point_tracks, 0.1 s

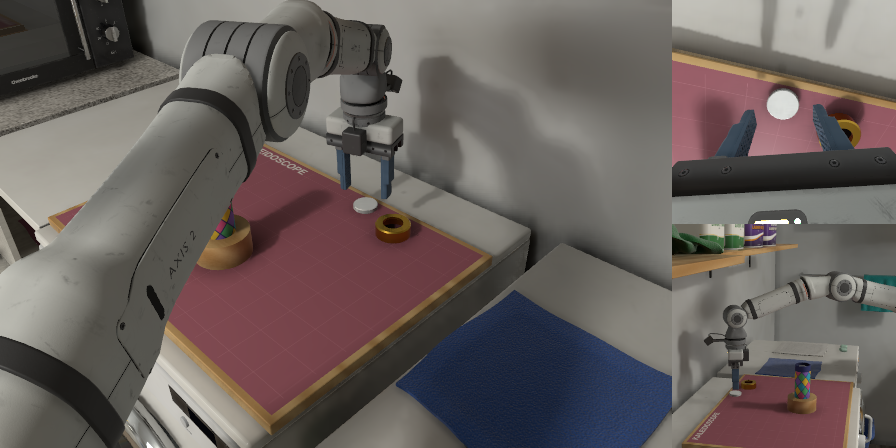R 48 -63 997, 5 83 56, 88 23 -41, 62. Base. Camera 574, -4 -82 -56
0: (363.2, 116.1, 0.930)
1: (342.4, 179.3, 1.014)
2: (387.8, 189.7, 0.980)
base: (0.000, 0.000, 0.000)

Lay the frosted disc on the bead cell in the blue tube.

0: (363.0, 123.6, 0.937)
1: (343.8, 186.0, 1.020)
2: (386.1, 195.9, 0.988)
